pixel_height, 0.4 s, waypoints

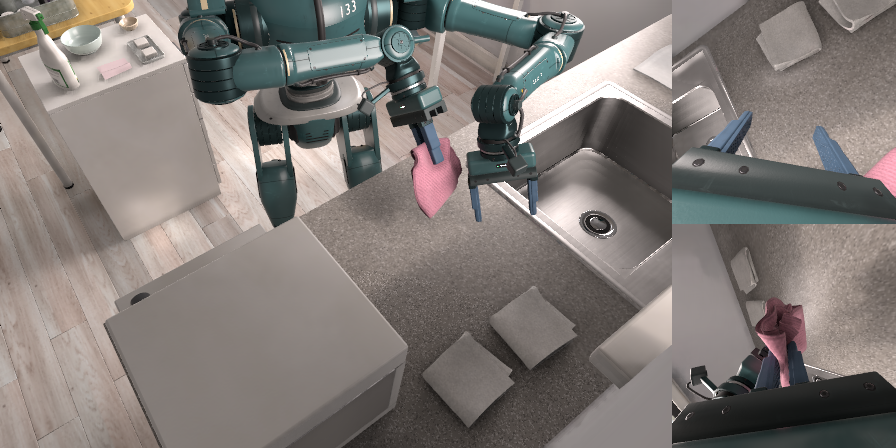R 167 655 658, 38 75 -55, -43 66 61, 12. L 301 725 588, 23 91 -35, -96 27 6, 85. Base. Camera 848, -1 79 61, 100 2 0

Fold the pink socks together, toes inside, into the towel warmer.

R432156193500500500496 B500500500
